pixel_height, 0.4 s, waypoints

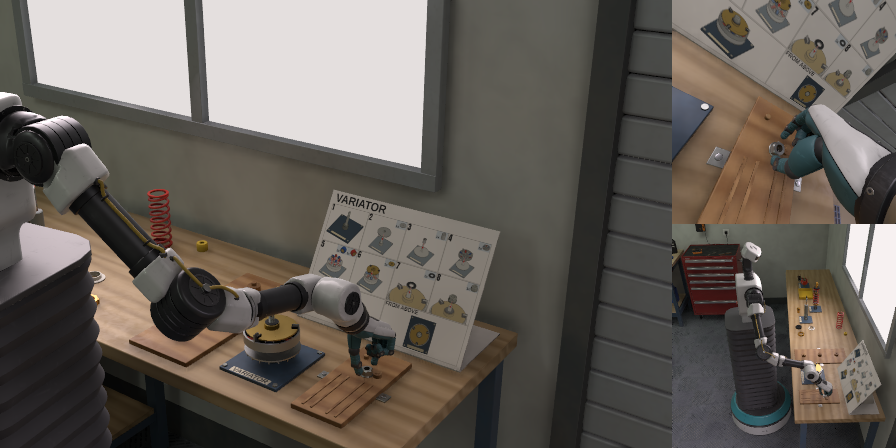R 62 991 1588, 0 100 0, 67 0 74, 18, tips 16 24 125, 16 71 125, 6 43 74, -10 40 66, -21 39 59. Base. Camera 1028, 0 40 92, 100 0 0

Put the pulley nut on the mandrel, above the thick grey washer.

R366367028500503500490t500508500i500493500m499500500r500500500l500500500 B500500500
